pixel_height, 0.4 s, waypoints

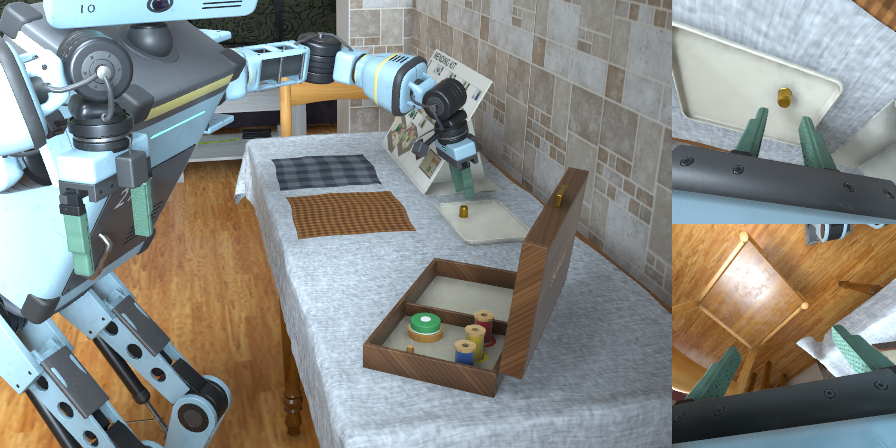R -260 377 878, 0 100 0, 34 0 94, 110. L 272 591 1659, 26 96 8, -28 0 96, 39. Base. Camera 658, 0 37 93, 100 1 0

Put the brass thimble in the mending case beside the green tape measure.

R114243280 L464207025500499500500 B500500500
